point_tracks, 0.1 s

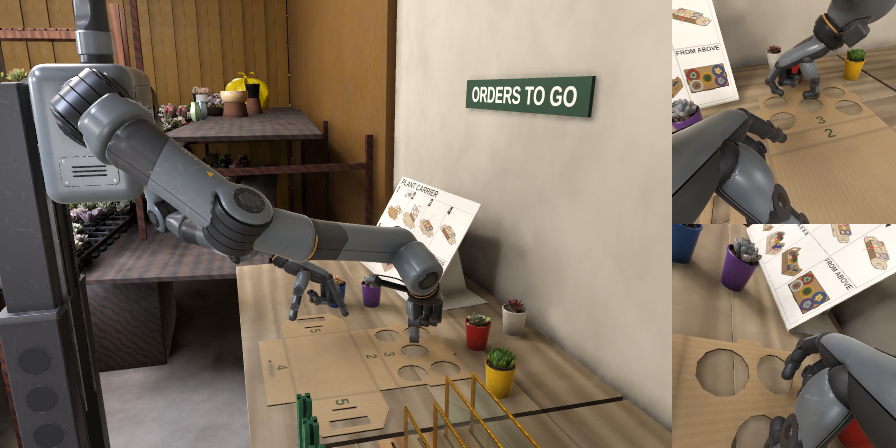R 180 238 1087, 0 96 28, 39 -26 88, 26, tips 17 17 108, 27 75 109, 6 44 75, -13 40 67. L -38 196 1105, 10 95 -28, -96 2 -26, 68, tips 17 11 123, 29 -104 124, 6 -44 75, -13 -40 67. Base. Camera 540, -1 -96 -26
0: (420.6, 281.7, 1.053)
1: (415.4, 337.8, 1.066)
2: (420.7, 328.2, 1.107)
3: (0.017, 0.017, 0.108)
4: (0.027, 0.075, 0.109)
5: (0.006, 0.044, 0.075)
6: (-0.013, 0.040, 0.067)
10: (312.8, 258.9, 1.139)
11: (298.0, 313.3, 1.094)
12: (336.9, 310.5, 1.117)
13: (0.017, 0.011, 0.123)
14: (0.029, -0.104, 0.124)
15: (0.006, -0.044, 0.075)
16: (-0.013, -0.040, 0.067)
base: (0.000, 0.000, 0.000)

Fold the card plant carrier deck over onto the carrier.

0: (419.1, 291.2, 1.057)
1: (414.1, 347.0, 1.071)
2: (419.2, 337.1, 1.111)
4: (0.026, 0.075, 0.109)
6: (-0.013, 0.040, 0.066)
10: (312.8, 259.0, 1.139)
11: (297.9, 313.4, 1.093)
12: (336.9, 310.6, 1.117)
15: (0.006, -0.044, 0.074)
